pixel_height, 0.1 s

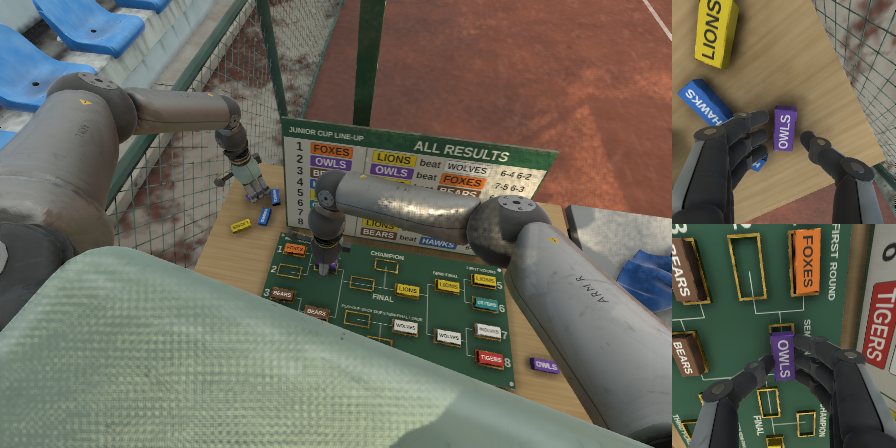R -24 737 302, -3 100 4, 17 -3 98, 20, tips 0 -19 145, 23 19 147, 0 19 146, -23 18 146. L -267 763 558, 0 100 0, -65 0 76, 36, tips 0 28 145, 23 -26 147, 0 -26 147, -23 -26 147. Base. Head 20 60. Camera 798, 0 87 49, 100 0 0

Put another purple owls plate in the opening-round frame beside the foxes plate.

R326261055502499501485t500521491i500488496m500488496r500487495 L254191024500500500492t500494500i500505500m500505500r500505500 B500500500 E499500
